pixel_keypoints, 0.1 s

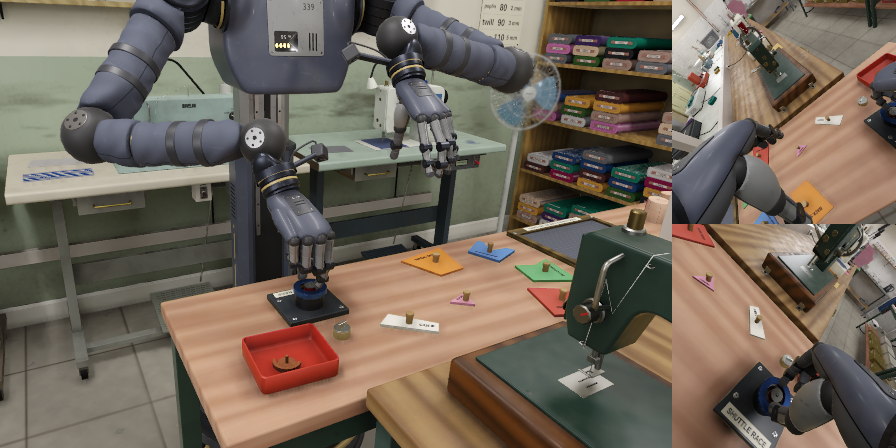R -40 82 817, -4 93 37, 67 30 -68, 12, tips 15 27 124, 16 65 125, 6 43 74, -10 41 66, -22 38 59. L 132 -108 898, -4 93 36, -44 -34 83, 96, tips 15 12 123, 21 -106 124, 4 -106 125, -13 -107 122, -28 -104 102. Camera 434, 4 -93 -36

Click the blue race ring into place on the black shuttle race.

R476475503466575504481588501t500499500i500503500m500500500r500500500l500500500 L582298500
